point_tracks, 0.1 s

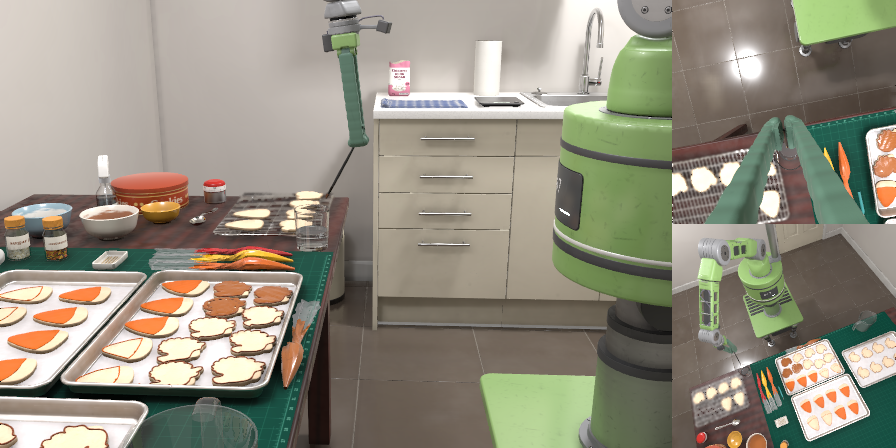R 47 -189 1554, 13 96 27, -13 28 -95, 2. Camera 517, -1 -96 -28
0: (350.0, 79.5, 1.522)
1: (357.5, 134.7, 1.564)
2: (356.4, 136.5, 1.543)

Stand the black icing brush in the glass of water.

0: (348.1, 82.9, 1.524)
1: (355.5, 138.0, 1.565)
2: (354.6, 139.6, 1.546)
